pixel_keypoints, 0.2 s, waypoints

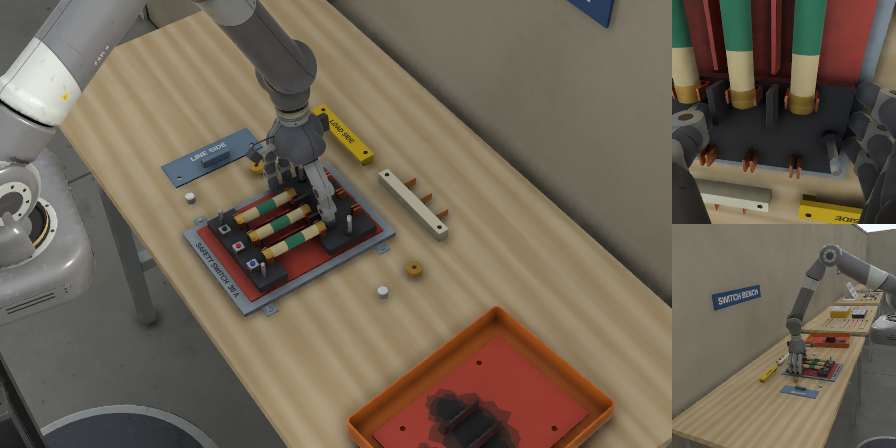R -56 -58 1895, 10 74 67, -53 -53 67, 129, tips 0 -78 176, 30 74 178, 0 74 178, -30 74 178. Base. Camera 2293, -4 -66 -75

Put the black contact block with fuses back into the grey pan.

R461376500491485498449421502t500495500i500505500m500505500r500504500 B500500500
